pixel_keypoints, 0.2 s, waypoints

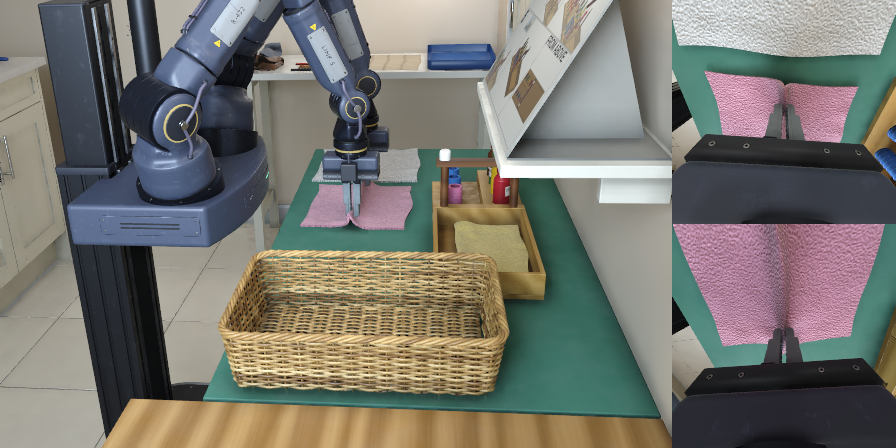R 35 -29 1560, 4 92 39, 99 3 -16, 5. L 65 -101 1726, 3 92 39, 99 3 -16, 6. Base. Camera 611, -4 -92 -39

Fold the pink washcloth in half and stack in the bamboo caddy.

R514378494508461494523462493 L526342494534419494520418495 B500500500
